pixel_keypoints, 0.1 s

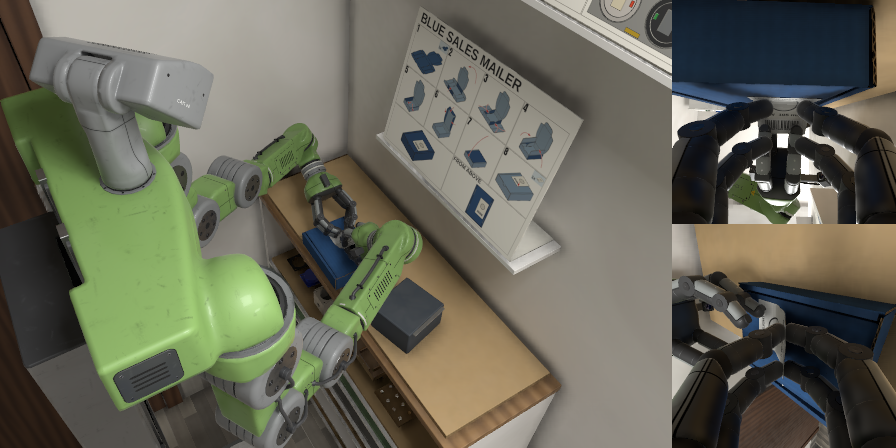R 42 48 1477, -34 4 94, 41 91 11, 0, tips 19 -5 146, 18 7 146, -18 5 147, -18 -7 146. L 15 11 1516, 43 88 -19, 87 -35 33, 19, tips 18 18 146, 18 -17 146, -18 -18 147, -18 18 147. Base. Camera 2050, 0 -69 -73

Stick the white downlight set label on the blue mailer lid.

R536526501514523501518534501t500509496i500486493m500488494r500512495 L484448504514505500498515498t501501500i500498502m500500500r500500500 B500500500
